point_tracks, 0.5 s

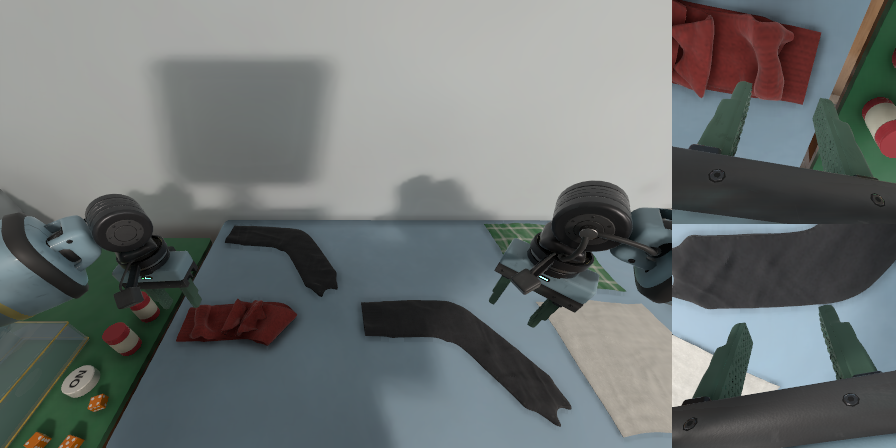R 318 149 453, 0 77 64, -72 -45 53, 54. L -314 156 515, 5 76 65, -100 5 2, 50. Base. Head 0 40. Camera 1337, 0 -77 -64
0: (550.2, 261.3, 0.376)
1: (537.0, 319.9, 0.433)
2: (491.8, 294.1, 0.473)
10: (149.4, 260.6, 0.438)
11: (163.2, 300.7, 0.516)
12: (197.1, 299.2, 0.515)
base: (0.000, 0.000, 0.000)
head: (0.001, 0.699)

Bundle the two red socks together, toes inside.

0: (550.2, 261.2, 0.376)
1: (536.9, 319.8, 0.434)
2: (491.8, 294.0, 0.473)
10: (165.4, 279.1, 0.467)
11: (175.9, 314.2, 0.546)
12: (208.3, 315.0, 0.541)
